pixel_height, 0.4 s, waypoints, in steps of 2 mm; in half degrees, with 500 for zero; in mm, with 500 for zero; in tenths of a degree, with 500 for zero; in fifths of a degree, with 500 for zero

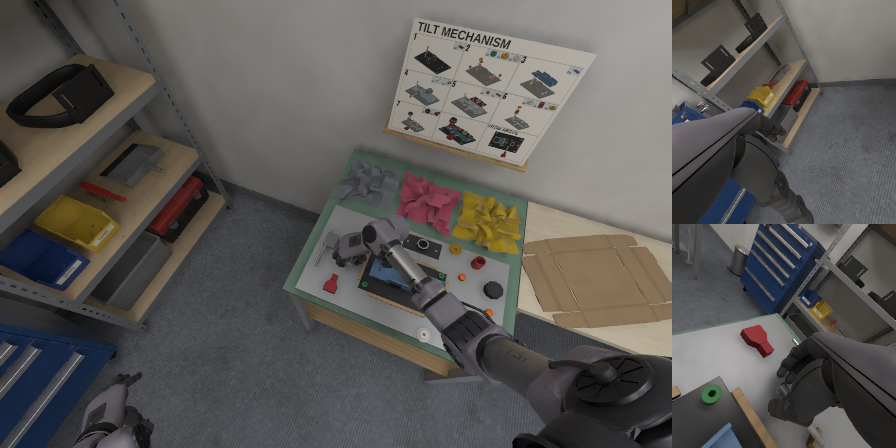R 45 871 358, 0 100 0, -100 0 1, 30, tips 15 24 125, 22 69 125, 5 69 125, -11 40 66, -27 38 60. L -447 779 -23, 0 100 0, 58 0 -81, 96, tips 15 12 123, 26 -105 124, 5 -106 125, -16 -106 122, -40 -102 103. Base. Head -36 60. Camera 1668, 0 87 50, 100 0 0

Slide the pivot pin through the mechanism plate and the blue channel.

R349262398500500500480t500510500i499489500m500491500r500500500l500500500 L140401444 B500500500 E500500
